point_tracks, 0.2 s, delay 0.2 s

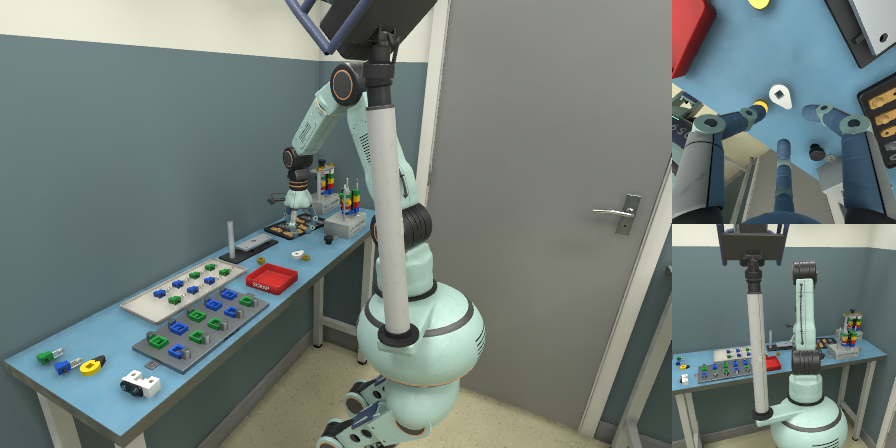R -127 23 1322, -3 93 36, 22 -35 91, 48, tips 0 -32 147, 28 16 146, -28 16 147. Base. Camera 597, 3 -93 -36
0: (297.4, 196.1, 1.279)
1: (294.5, 233.4, 1.291)
2: (300.7, 226.2, 1.354)
3: (0.000, -0.032, 0.147)
4: (0.028, 0.016, 0.146)
5: (-0.028, 0.016, 0.147)
base: (0.000, 0.000, 0.000)

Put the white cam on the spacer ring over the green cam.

0: (295.3, 207.5, 1.281)
1: (289.9, 244.2, 1.296)
2: (301.0, 237.3, 1.353)
